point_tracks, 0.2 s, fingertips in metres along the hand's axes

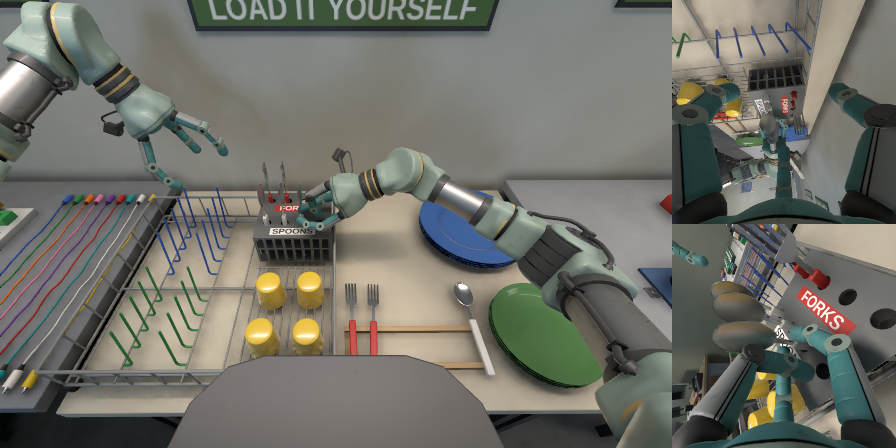R -76 -27 619, -89 30 35, 46 59 66, 24, tips 0 25 110, 15 8 147, -15 8 146. L -278 -128 568, 42 57 71, -42 -57 71, 109, tips 0 63 146, 54 -31 147, -54 -31 146. Base. Head 0 46. Camera 1330, 0 -69 -72
0: (350.2, 191.7, 0.576)
1: (294.7, 204.1, 0.604)
2: (305.6, 216.5, 0.633)
3 thumb: (0.000, 0.025, 0.110)
4 index: (0.015, 0.008, 0.147)
5 middle: (-0.015, 0.008, 0.146)
10: (141.9, 107.6, 0.483)
11: (193.9, 146.6, 0.614)
12: (198.6, 173.3, 0.523)
13 thumb: (0.000, 0.063, 0.146)
14 index: (0.054, -0.031, 0.147)
15 middle: (-0.054, -0.031, 0.146)
base: (0.000, 0.000, 0.000)
head: (-0.001, 0.798)

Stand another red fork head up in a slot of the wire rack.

0: (350.2, 191.7, 0.576)
1: (294.7, 204.2, 0.604)
2: (305.6, 216.5, 0.633)
3 thumb: (0.000, 0.025, 0.111)
4 index: (0.015, 0.008, 0.146)
10: (141.9, 107.6, 0.483)
11: (193.9, 146.5, 0.614)
12: (198.6, 173.4, 0.523)
14 index: (0.053, -0.031, 0.147)
15 middle: (-0.054, -0.032, 0.147)
